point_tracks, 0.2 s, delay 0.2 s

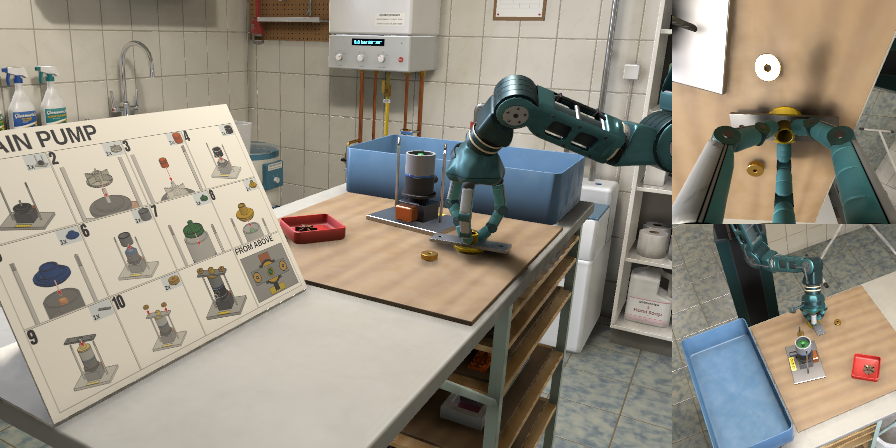R 234 15 1111, -1 96 29, 56 24 -79, 19, tips 0 -17 152, 16 9 152, -16 9 152. Base. Camera 371, 2 -96 -29
0: (475.1, 163.7, 1.077)
1: (461.7, 228.8, 1.127)
2: (478.0, 234.5, 1.096)
3: (0.000, -0.017, 0.152)
4: (0.016, 0.009, 0.152)
5: (-0.016, 0.009, 0.152)
base: (0.000, 0.000, 0.000)

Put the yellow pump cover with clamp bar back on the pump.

0: (476.1, 141.6, 1.068)
1: (465.7, 209.2, 1.112)
2: (475.8, 212.4, 1.093)
3: (0.000, -0.006, 0.147)
4: (0.002, 0.002, 0.145)
5: (-0.002, 0.001, 0.145)
